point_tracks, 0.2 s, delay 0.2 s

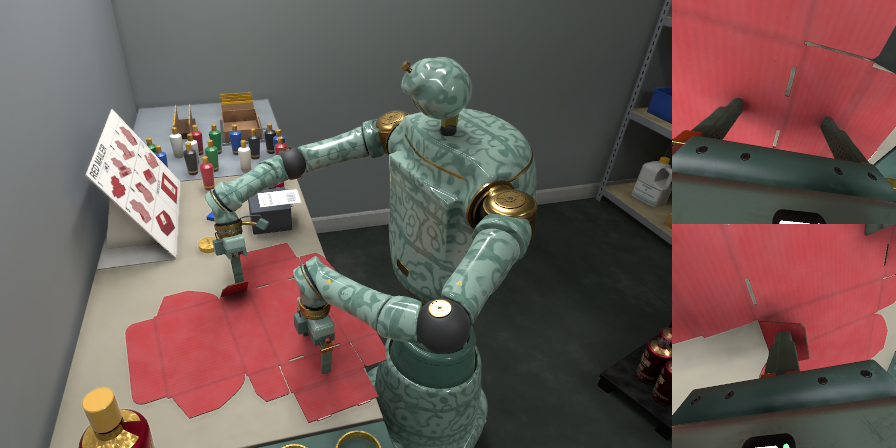R -249 141 1255, 13 96 24, 38 18 -91, 0. L -46 286 1120, -1 83 56, 39 51 -76, 110. Base. Camera 875, 1 -83 -56
0: (229.3, 233.4, 1.225)
1: (237.2, 277.1, 1.264)
2: (238.8, 279.2, 1.245)
10: (314.2, 309.3, 1.054)
11: (325.8, 368.8, 1.071)
12: (305.1, 328.5, 1.170)
base: (0.000, 0.000, 0.000)

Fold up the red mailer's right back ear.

0: (235.3, 255.9, 1.198)
1: (240.7, 294.7, 1.259)
2: (242.6, 298.7, 1.242)
10: (314.0, 313.4, 1.058)
11: (325.7, 372.4, 1.076)
12: (305.2, 331.9, 1.175)
